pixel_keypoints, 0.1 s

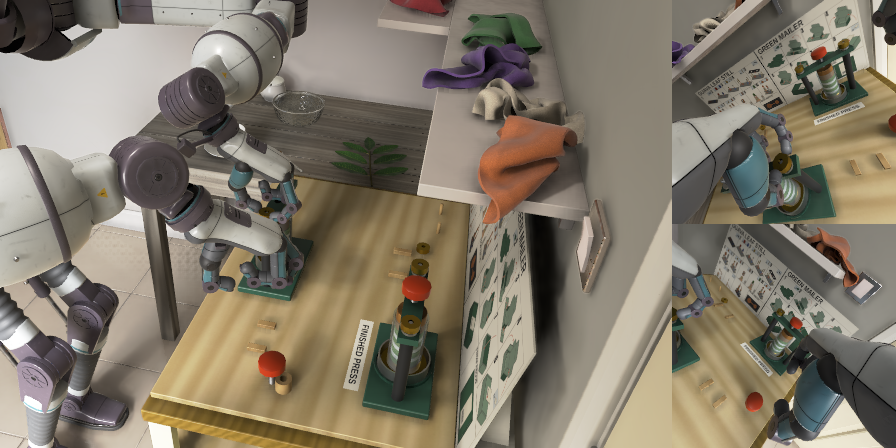R -123 97 899, -3 81 59, 99 -5 13, 29, tips 24 24 134, 25 92 135, 8 54 93. L -128 -16 1123, -3 80 60, -100 0 -6, 5, tips 10 -40 133, 40 -74 135, 9 -55 87. Base. Camera 841, 6 -81 -58

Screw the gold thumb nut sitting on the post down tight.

R412498501t500500500i500500500m500500500 L429403501423486501439487501t499503500i502497500m500500499 B500500500
